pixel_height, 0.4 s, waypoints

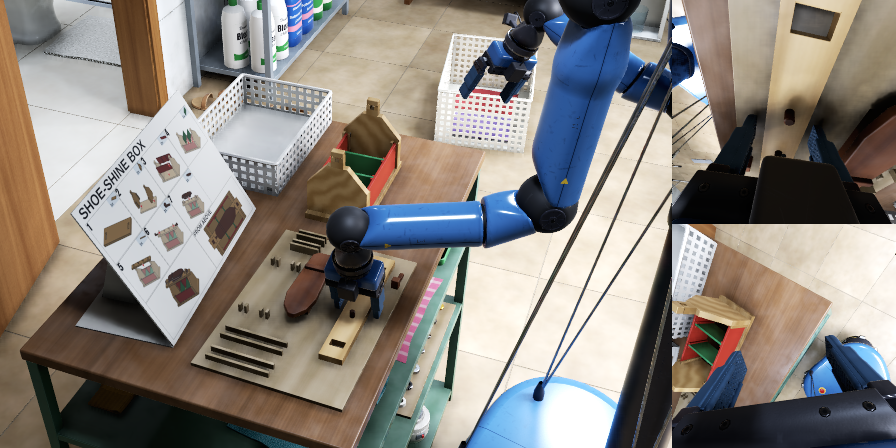R 320 951 1679, -37 91 20, 90 29 33, 94. L 47 1127 1217, 9 97 24, -93 0 36, 64. Base. Camera 1152, 0 61 79, 100 -1 0

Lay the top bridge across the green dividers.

R485092201 L358303025500500500460 B500500500
